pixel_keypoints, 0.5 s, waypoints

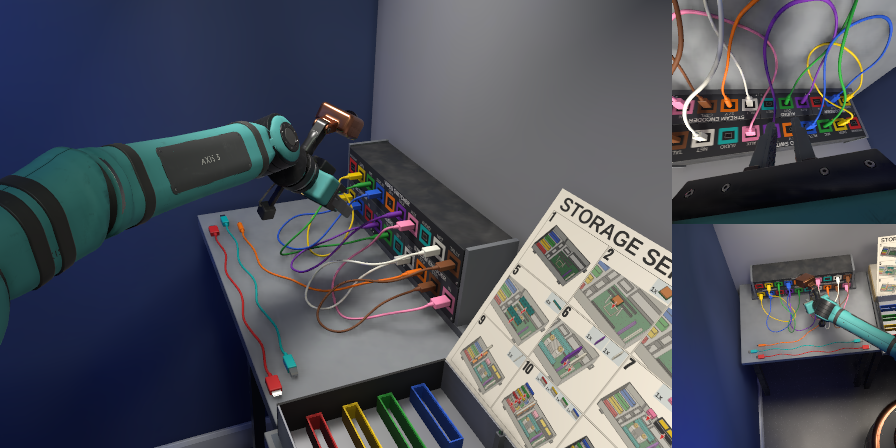R 7 -31 1052, 51 40 76, -67 -36 65, 21. Camera 641, 2 -88 -48

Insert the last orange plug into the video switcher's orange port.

R426433586450467608432463589
